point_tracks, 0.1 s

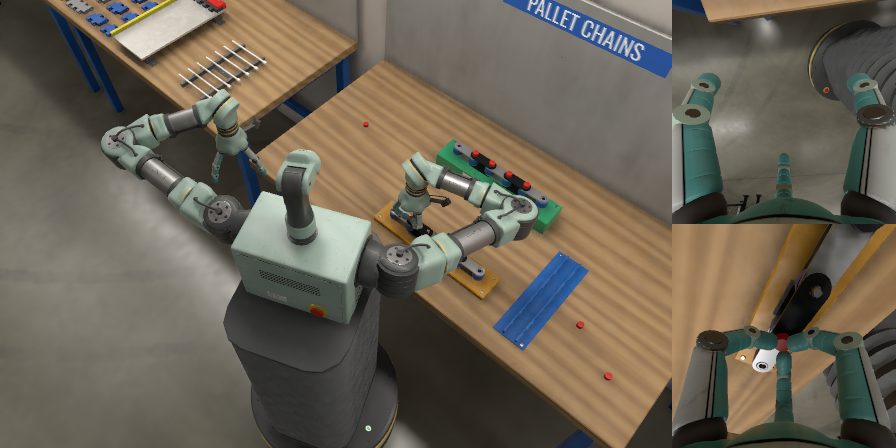R 229 -14 1696, 3 55 83, -70 60 -38, 13, tips 0 -16 132, 10 6 132, -13 7 131. L -295 -178 1689, 4 56 83, 94 27 -23, 142, tips 0 82 147, 71 -41 147, -71 -41 147. Base. Camera 2294, -4 -56 -83
0: (414.0, 194.7, 1.597)
1: (414.1, 215.1, 1.702)
2: (407.1, 221.6, 1.690)
3: (0.000, -0.016, 0.132)
4: (0.010, 0.006, 0.132)
5: (-0.013, 0.007, 0.131)
10: (229.4, 136.4, 1.590)
11: (261.5, 170.5, 1.670)
12: (213.3, 157.4, 1.707)
13: (0.000, 0.082, 0.147)
14: (0.071, -0.041, 0.147)
15: (-0.071, -0.041, 0.147)
base: (0.000, 0.000, 0.000)

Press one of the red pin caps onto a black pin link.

0: (413.8, 194.8, 1.597)
1: (414.1, 215.1, 1.703)
2: (406.9, 221.8, 1.690)
3: (0.000, -0.019, 0.132)
4: (0.012, 0.007, 0.132)
5: (-0.014, 0.008, 0.131)
10: (229.4, 136.4, 1.589)
11: (261.5, 170.6, 1.670)
12: (213.3, 157.4, 1.707)
